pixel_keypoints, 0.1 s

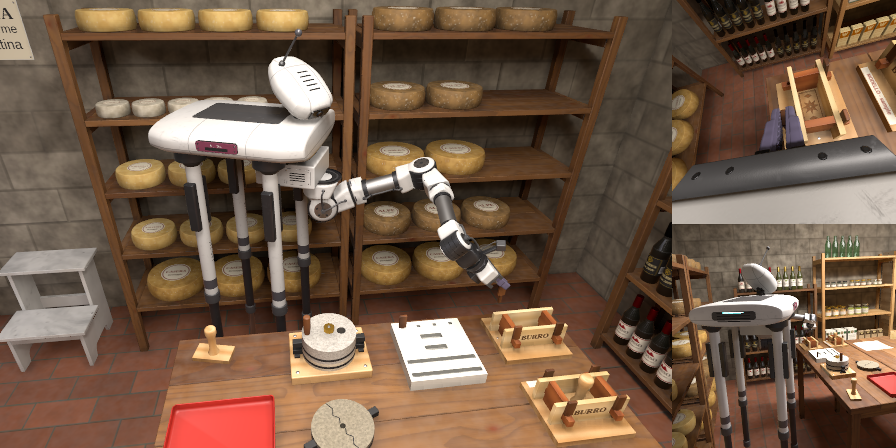R 490 173 1270, 75 51 42, 14 50 -86, 7. Base. Camera 951, 1 -87 -50

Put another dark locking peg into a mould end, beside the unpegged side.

R660557506683583502686588508 B500500500
